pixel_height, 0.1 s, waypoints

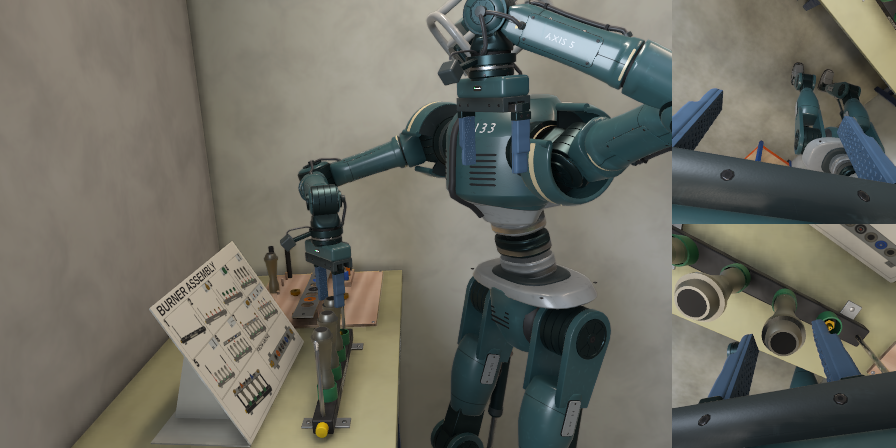R -48 450 1202, -2 100 -2, -55 1 84, 53. L 221 140 894, 0 100 0, -39 0 92, 110. Base. Camera 615, -2 24 97, 100 8 0

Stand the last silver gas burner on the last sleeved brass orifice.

R326282193500500500505 L492159475501500500500 B500500500
